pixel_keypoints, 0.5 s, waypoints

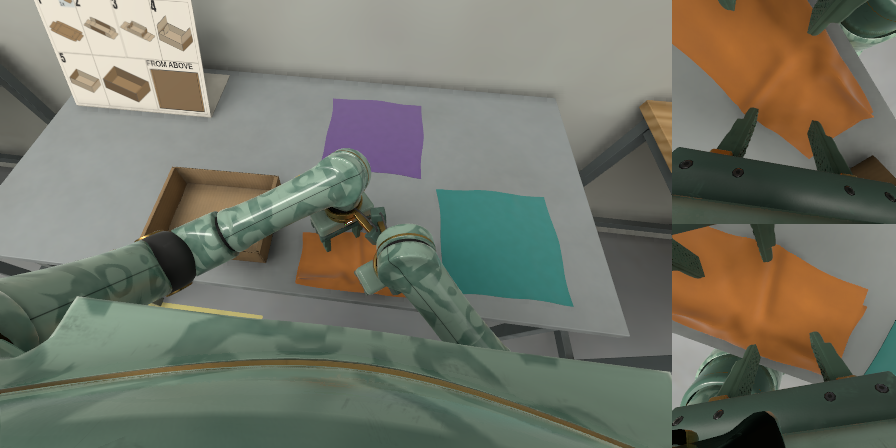R 89 99 586, -3 26 97, 88 -46 14, 61. L 13 31 623, 1 49 87, -88 42 -23, 61. Base. Head 7 63. Camera 1400, 0 -45 -89

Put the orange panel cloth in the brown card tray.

R534574492508577507548572487 L522471507499520515537516492 B500500500
